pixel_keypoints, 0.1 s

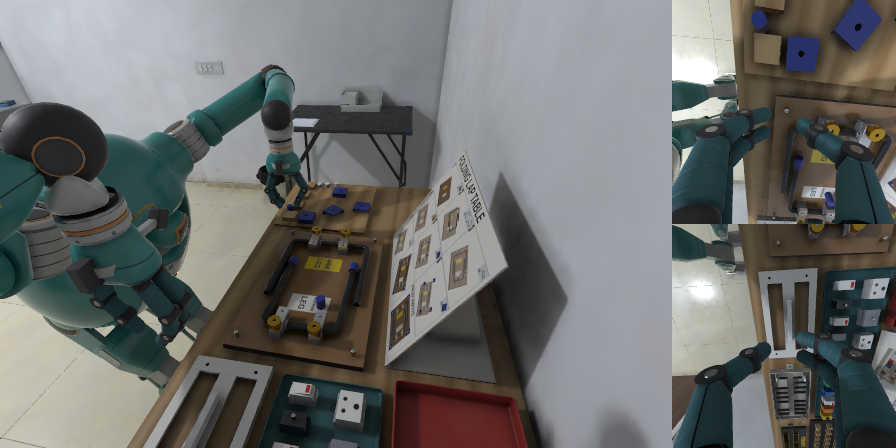R -232 128 418, 4 83 55, 98 7 -18, 27, tips 0 -23 145, 12 22 147, -12 22 146. L -130 -62 916, 4 83 55, 99 6 -16, 28, tips 0 23 146, 12 -22 147, -12 -22 146. Base. Camera 563, -4 -83 -55

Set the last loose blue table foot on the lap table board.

R277537500301646499331652501t500499500i500500500m500500500 L446396555460456551442454552t500500500i500500500m500500500 B500500500
